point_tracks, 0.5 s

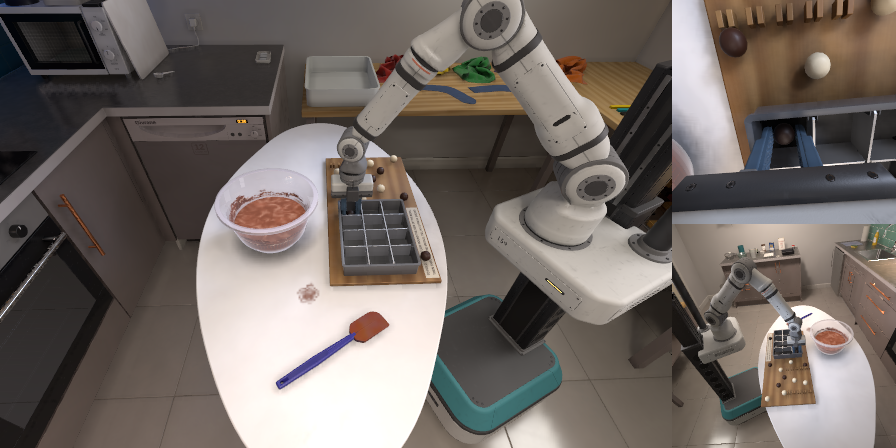R 42 -33 983, 0 73 68, 100 -2 3, 27. Base. Camera 688, 1 -73 -69
0: (351.0, 177.7, 0.901)
1: (341.5, 211.8, 0.982)
2: (357.6, 211.4, 0.983)
base: (0.000, 0.000, 0.000)

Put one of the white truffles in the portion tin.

0: (351.5, 168.9, 0.886)
1: (341.1, 204.3, 0.967)
2: (358.8, 203.9, 0.968)
base: (0.000, 0.000, -0.001)
